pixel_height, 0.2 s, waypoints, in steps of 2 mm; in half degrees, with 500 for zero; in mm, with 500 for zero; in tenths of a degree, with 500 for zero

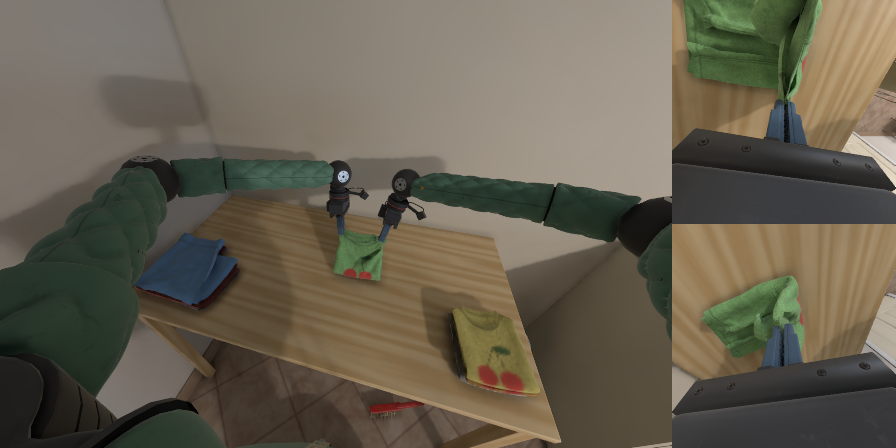R 162 584 591, -26 95 -19, -25 -25 -93, 4. L 18 587 630, 5 96 -27, -25 -25 -93, 3. Base. Camera 1554, 0 66 75, 100 0 0

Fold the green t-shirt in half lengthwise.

R382234474500500500497 L342227473500500500497 B500500500
